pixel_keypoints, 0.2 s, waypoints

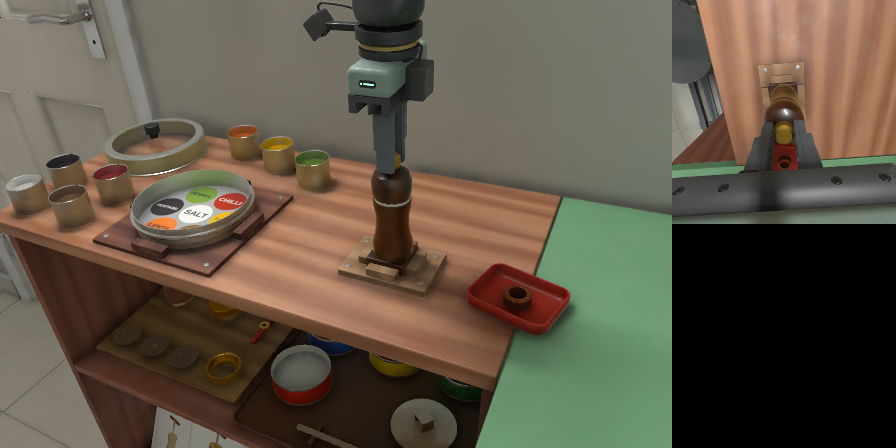R 64 -78 658, 7 83 55, 46 -52 73, 21. Camera 462, -7 -83 -55

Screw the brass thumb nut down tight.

R551247500547404516559395485
